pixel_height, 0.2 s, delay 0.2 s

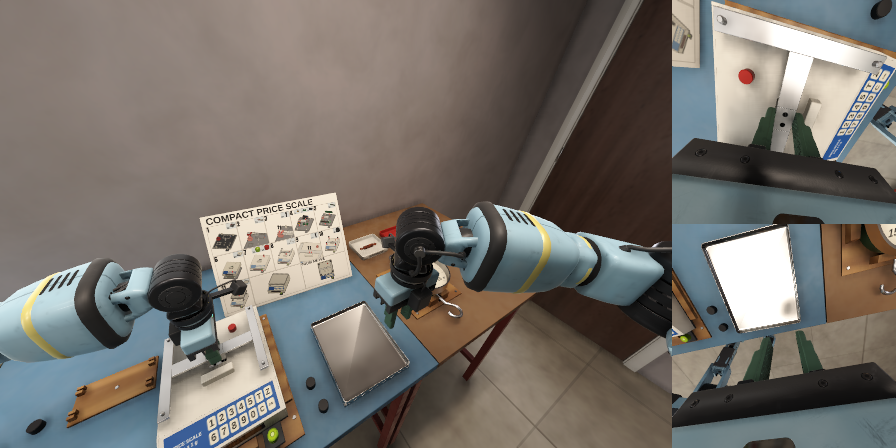R 128 417 287, 0 100 1, 88 0 48, 33. L -260 491 257, 0 100 -1, 48 -1 -88, 25. Base. Camera 602, 0 55 84, 100 0 0

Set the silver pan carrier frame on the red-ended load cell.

R397315185500500500499 L214352101500500500476 B500500500
